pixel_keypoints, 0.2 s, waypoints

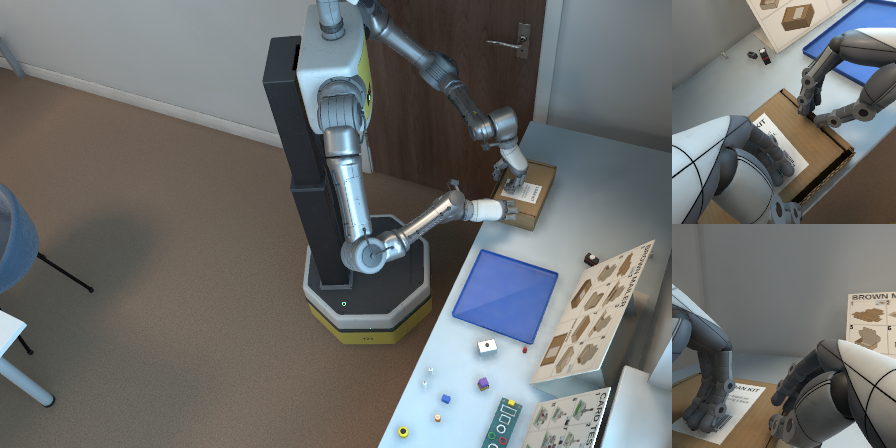R 546 -55 2105, 65 0 76, 76 5 -65, 9, tips 17 40 133, 25 65 136, 7 65 135, -11 67 131. L 547 -138 2166, -19 50 84, -77 -61 18, 28, tips 15 -28 134, 25 -73 135, 6 -71 135, -12 -73 131. Base. Camera 2587, -15 -59 -79

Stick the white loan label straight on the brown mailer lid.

R651474504659475508677476499t495470503i500501500m500501500r500500500 L678413497654437497669452497t500501500i500499500m501491503r500498501 B500501500
